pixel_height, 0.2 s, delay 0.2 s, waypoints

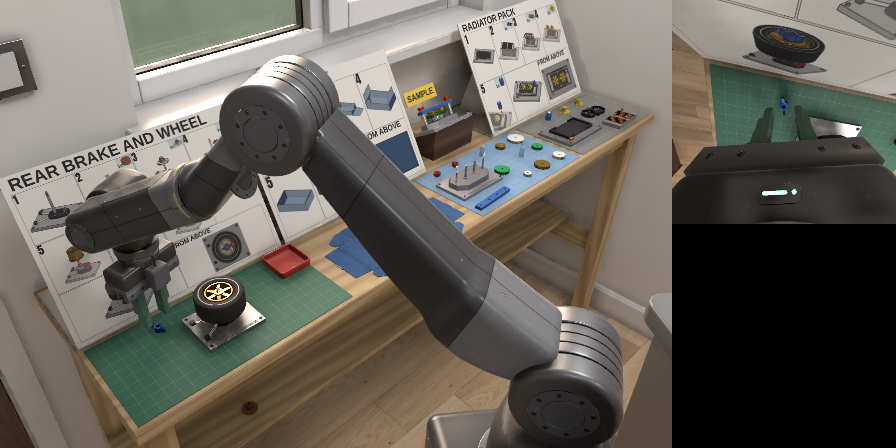R -323 699 759, 0 100 0, 53 -1 85, 30. Camera 741, -2 57 82, 100 3 0

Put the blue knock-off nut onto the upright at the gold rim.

R156321019500502501500
